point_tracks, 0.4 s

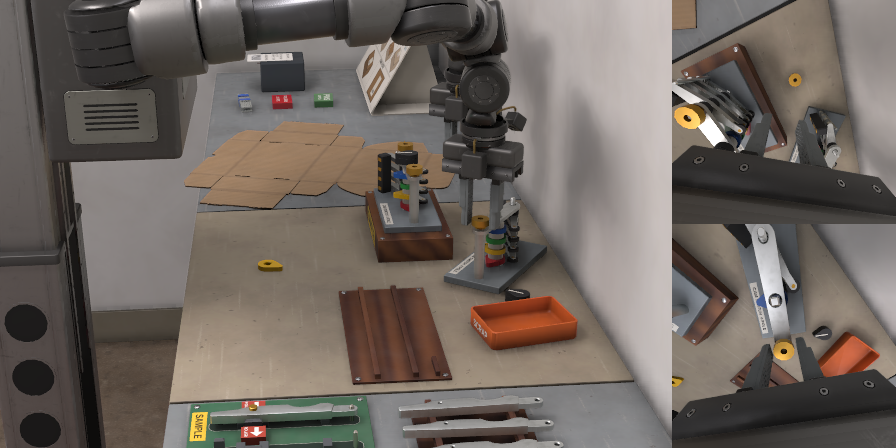R 218 -9 1686, 2 93 37, 88 17 -45, 33. L 214 -109 1870, 2 93 37, 86 18 -49, 35. Base. Camera 730, -2 -93 -37
0: (482.3, 141.2, 1.641)
1: (463.1, 214.5, 1.698)
2: (496.3, 220.2, 1.674)
10: (464.8, 87.6, 1.825)
11: (478.1, 160.0, 1.856)
12: (448.3, 155.2, 1.883)
base: (0.000, 0.000, 0.000)

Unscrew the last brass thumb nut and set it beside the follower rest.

0: (481.9, 141.0, 1.642)
1: (473.7, 211.0, 1.710)
2: (485.2, 223.5, 1.662)
10: (464.9, 87.5, 1.825)
11: (478.2, 159.9, 1.856)
12: (448.3, 155.0, 1.883)
